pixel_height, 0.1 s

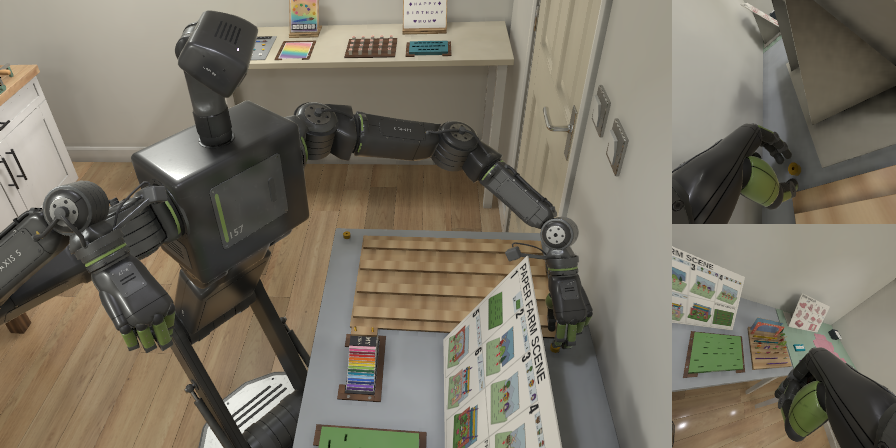R -294 649 565, 0 100 0, 69 0 -72, 0, tips 21 44 80, 18 46 124, 6 44 74, -10 40 66, -22 38 60. L 398 1024 853, 0 100 0, -8 0 100, 28, tips 15 -25 124, 24 -69 125, 7 -69 125, -10 -40 66, -21 -39 59. Base. Camera 1069, -5 63 78, 100 7 0

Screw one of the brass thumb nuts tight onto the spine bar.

R164338420500500500500t500500500i499502500m500500500r500500500l500500500 L556338039500499499501t500500500i500500500m500500500r500500500l500500500 B500500500
